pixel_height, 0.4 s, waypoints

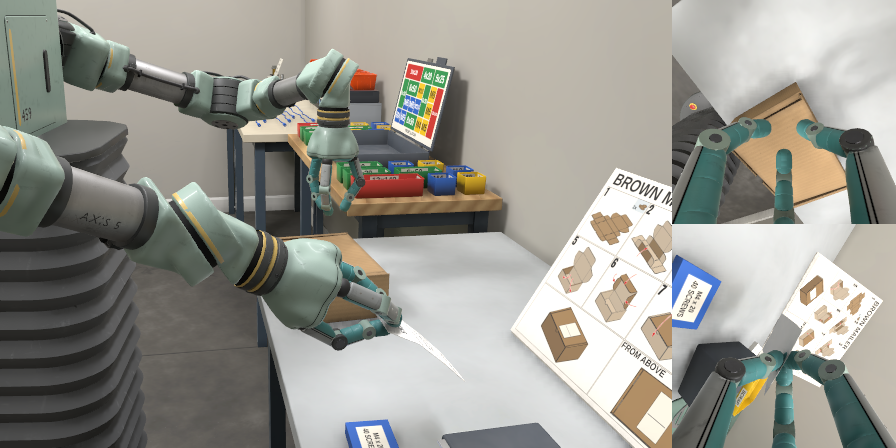R 60 311 678, 79 50 35, 49 -86 12, 0, tips 0 -8 146, 5 3 145, -6 3 146. L -1 337 1235, 0 100 0, 96 0 27, 32, tips 0 24 147, 21 -12 146, -21 -12 147. Base. Camera 478, 1 29 96, 100 -2 0

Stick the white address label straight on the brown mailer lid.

R370276167497499511501t500512493i486492490m515491490 L331203141500499500501t500500500i500500500m500500500 B500500500
